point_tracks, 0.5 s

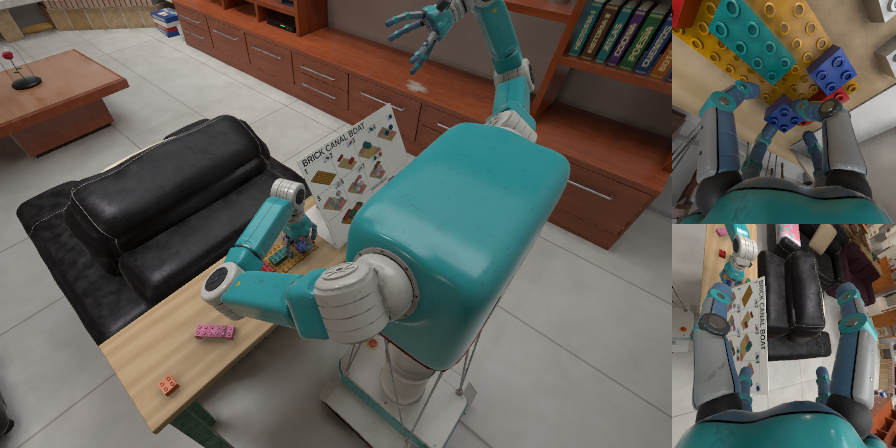R 166 -440 873, -81 53 27, -24 -71 66, 126, tips 0 -73 123, 72 0 123, 0 72 123, -72 0 123. L -101 64 1050, 10 66 74, -71 -48 52, 25, tips 0 19 123, 43 0 125, 0 -19 123, -43 0 124. Base. Camera 858, -2 -67 -74
0: (444.2, 13.8, 0.840)
1: (412.8, 58.8, 0.825)
2: (391.2, 36.4, 0.921)
3: (0.000, -0.073, 0.123)
4: (0.072, 0.000, 0.123)
5: (0.000, 0.072, 0.123)
6: (-0.072, 0.000, 0.123)
10: (294.0, 217.4, 0.961)
11: (296.4, 240.6, 1.061)
12: (306.3, 248.2, 1.038)
13: (0.000, 0.019, 0.123)
14: (0.043, 0.000, 0.125)
15: (0.000, -0.019, 0.123)
16: (-0.043, 0.000, 0.124)
base: (0.000, 0.000, 0.000)

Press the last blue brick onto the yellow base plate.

0: (444.2, 13.8, 0.840)
1: (412.7, 58.8, 0.825)
2: (391.2, 36.4, 0.921)
10: (294.4, 219.0, 0.967)
11: (298.4, 243.2, 1.063)
12: (305.0, 248.2, 1.048)
13: (0.000, -0.005, 0.108)
15: (0.000, 0.014, 0.099)
